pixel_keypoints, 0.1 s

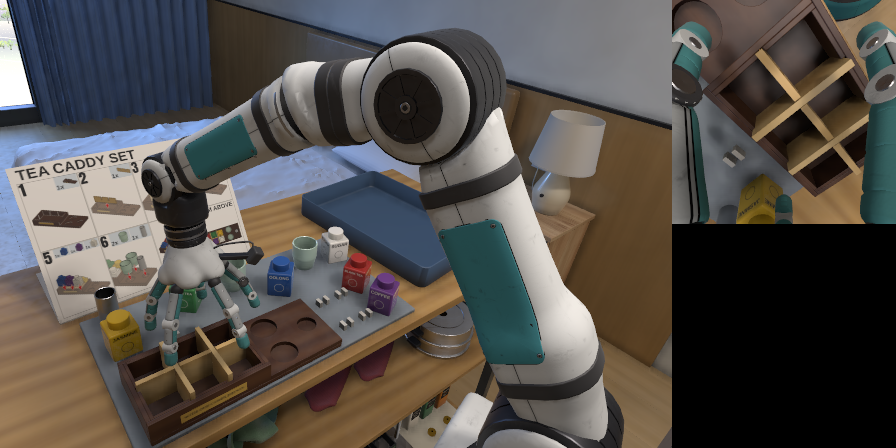R -216 159 755, 5 91 42, -81 28 -52, 158, tips 0 -90 147, 86 -28 147, 53 72 147, -53 72 147, -86 -28 147. Camera 651, 8 -86 -51

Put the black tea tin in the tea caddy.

R360540502419608500320668505t500508500i493502500m496495500r504495500l507502500
